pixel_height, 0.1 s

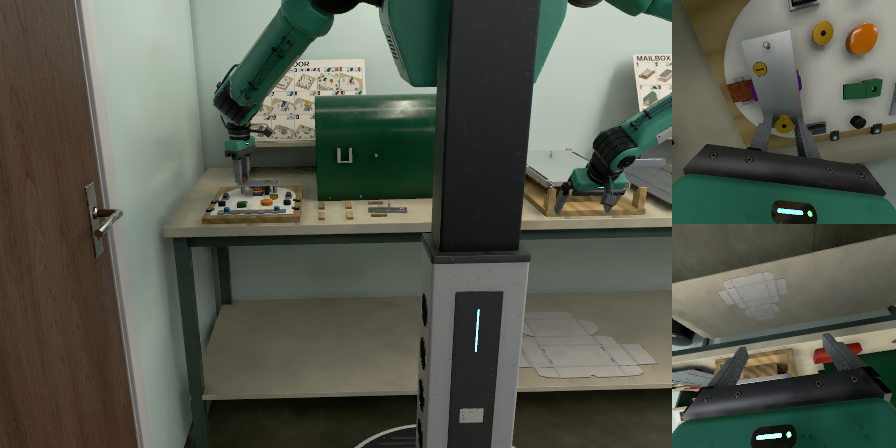R 589 438 1389, -1 81 59, -100 0 -2, 110. L -297 459 1810, -1 100 0, -35 -1 -94, 33. Base. Camera 532, 0 32 95, 100 1 0

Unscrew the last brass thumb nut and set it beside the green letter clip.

R582206094 L241176073500560499500 B500500500
